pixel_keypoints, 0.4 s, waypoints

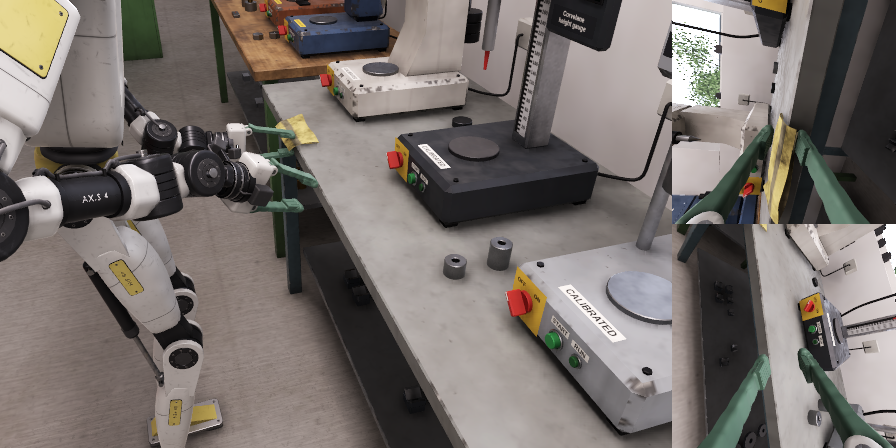R -66 -59 1080, 63 7 78, 50 -80 -33, 41. L -126 -214 1503, 95 -6 30, -11 85 51, 31. Camera 1499, 0 -84 -54

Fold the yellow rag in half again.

R418440500 L407380500452388498453368502
